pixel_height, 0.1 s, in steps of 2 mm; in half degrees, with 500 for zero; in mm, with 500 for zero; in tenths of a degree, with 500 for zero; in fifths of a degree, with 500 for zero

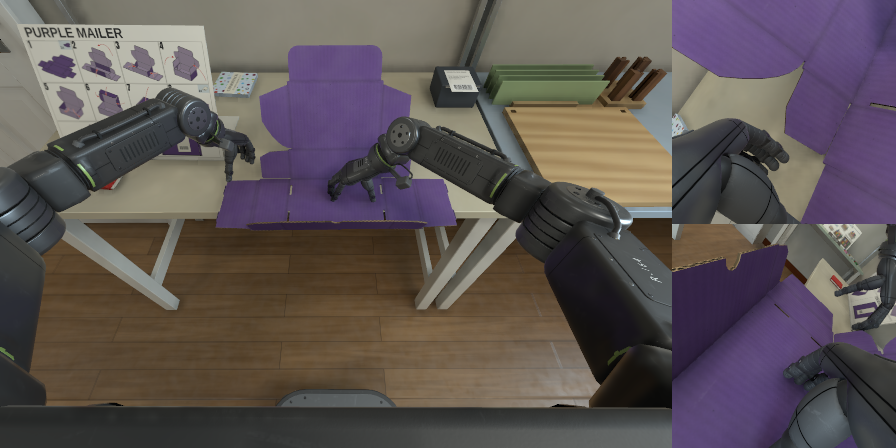R 41 541 447, -1 100 1, -100 -1 5, 81, tips 13 -8 104, 17 87 105, 2 89 104, -11 90 102, -24 88 86. L -228 505 513, -6 99 -14, -42 -15 -89, 68, tips 13 7 104, 17 -74 106, 3 -75 105, -10 -75 102, -24 -78 90. Base. Head 0 55. Camera 1374, 0 83 56, 100 0 0

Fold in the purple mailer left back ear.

R353199412499500498499t500499500i500501500m501500501r500500500l500500500 L253160432501500501489t500490500i500503500m500504500r500503500l501505501 B500500500
